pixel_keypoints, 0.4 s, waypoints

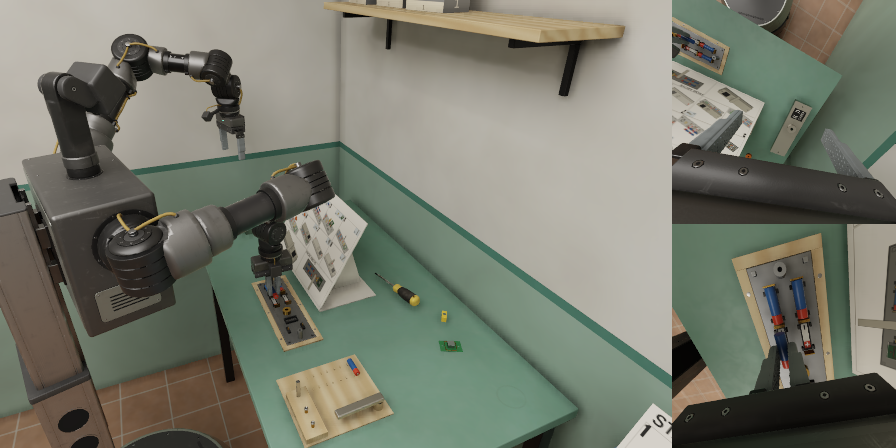R -185 197 1358, -1 88 48, 91 -19 36, 13. L -339 -241 1503, -1 88 48, -62 -38 69, 110. Base. Camera 874, 1 -88 -48

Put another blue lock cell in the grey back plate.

R435548501434599502440597499 L393336500 B500500500
